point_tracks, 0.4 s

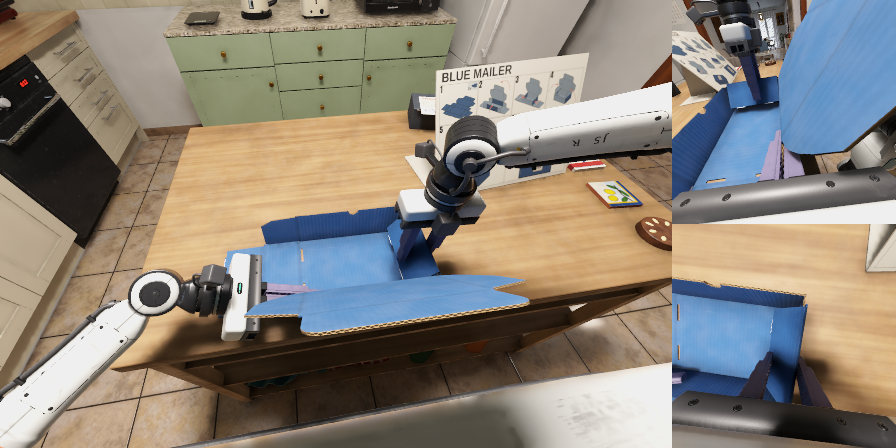R 161 60 543, -5 62 79, 99 -7 11, 41. L -24 138 487, 89 16 42, 14 78 -60, 2. Base. Head -9 52. Camera 1360, 0 -62 -78
0: (432.9, 214.9, 0.448)
1: (398.9, 253.3, 0.539)
2: (427.2, 250.9, 0.546)
10: (256.0, 294.6, 0.436)
11: (322.8, 303.7, 0.480)
12: (321.4, 292.1, 0.494)
base: (0.000, 0.000, 0.000)
head: (-0.151, 0.900)

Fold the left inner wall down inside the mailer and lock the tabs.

0: (435.4, 220.1, 0.463)
1: (407.0, 257.1, 0.555)
2: (429.7, 254.8, 0.559)
10: (254.9, 294.5, 0.439)
11: (321.5, 302.6, 0.484)
12: (320.2, 292.4, 0.496)
head: (-0.151, 0.898)
